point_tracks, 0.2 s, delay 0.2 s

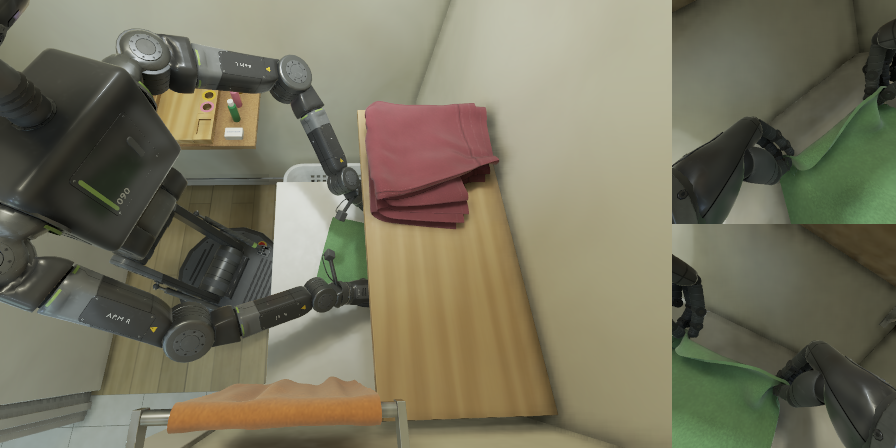R 128 185 932, 38 16 91, 93 -10 -36, 0, tips 16 39 126, 23 51 126, 4 49 126, -13 47 122, -28 49 109. L 146 19 1006, 16 58 80, -95 -14 29, 0, tips 15 -45 122, 25 -58 126, 5 -46 121, -10 -43 56, -22 -42 51. Base. Camera 987, 3 -39 -92
0: (366.5, 285.8, 0.822)
1: (374.6, 285.1, 0.935)
2: (381.2, 284.9, 0.928)
3: (0.016, 0.039, 0.126)
4: (0.023, 0.051, 0.126)
5: (0.004, 0.049, 0.126)
6: (-0.013, 0.047, 0.122)
7: (-0.028, 0.049, 0.109)
10: (378.5, 205.6, 0.910)
11: (377.2, 228.4, 1.009)
12: (383.4, 229.4, 1.003)
13: (0.015, -0.045, 0.122)
14: (0.025, -0.058, 0.126)
15: (0.005, -0.046, 0.121)
16: (-0.010, -0.043, 0.056)
17: (-0.022, -0.042, 0.051)
base: (0.000, 0.000, 0.000)

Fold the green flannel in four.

0: (369.9, 287.6, 0.834)
1: (376.6, 286.7, 0.947)
2: (383.1, 286.6, 0.941)
3: (0.019, 0.072, 0.110)
4: (0.019, 0.032, 0.118)
5: (0.005, 0.040, 0.121)
10: (379.5, 208.0, 0.923)
11: (378.9, 230.4, 1.021)
12: (385.0, 231.3, 1.015)
13: (0.018, -0.063, 0.113)
14: (0.021, -0.043, 0.120)
15: (0.005, -0.044, 0.120)
16: (-0.010, -0.044, 0.056)
17: (-0.021, -0.042, 0.051)
